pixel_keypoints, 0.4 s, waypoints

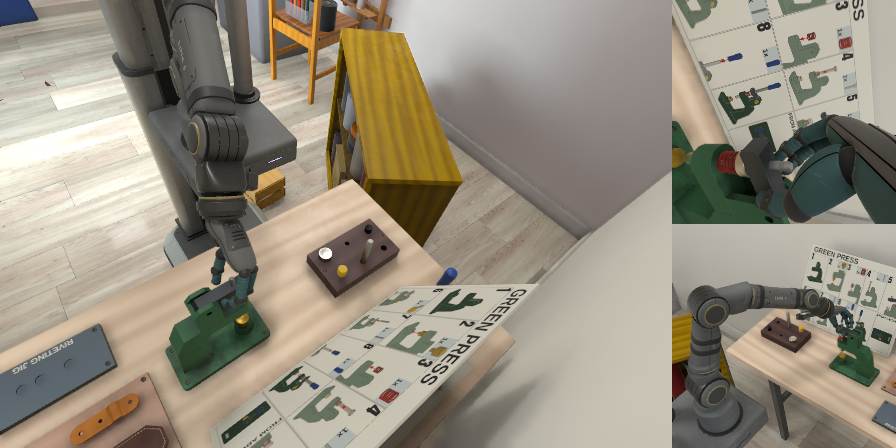R -167 96 510, -47 75 47, 65 65 -38, 28, tips 13 20 105, 19 61 105, 4 60 106. Base. Camera 672, 12 -59 -80

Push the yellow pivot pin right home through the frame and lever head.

R427477463387551471407591466t500496500i501502500m500503500 B500500500
